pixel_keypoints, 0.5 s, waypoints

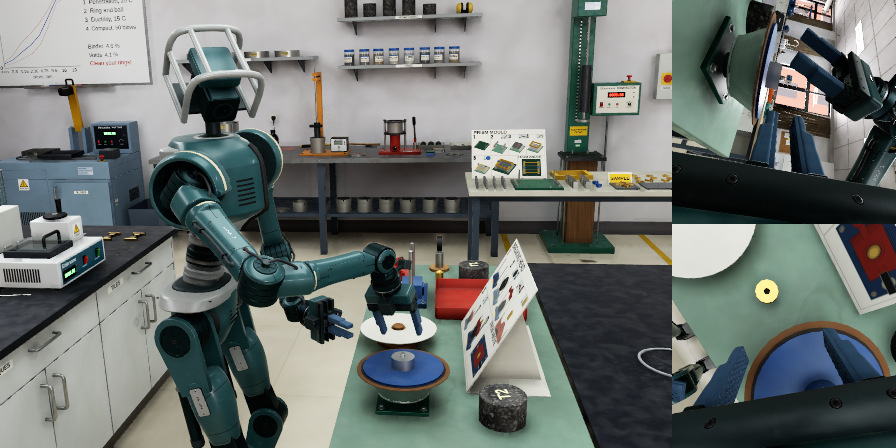R 156 252 1643, 28 84 47, 89 -5 -46, 80. L 28 261 1686, 66 17 -73, -3 -97 -25, 15. Base. Camera 1564, -3 -97 -25

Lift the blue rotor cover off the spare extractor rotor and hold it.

R524623449540661464567678438 L479637500510647500510666500
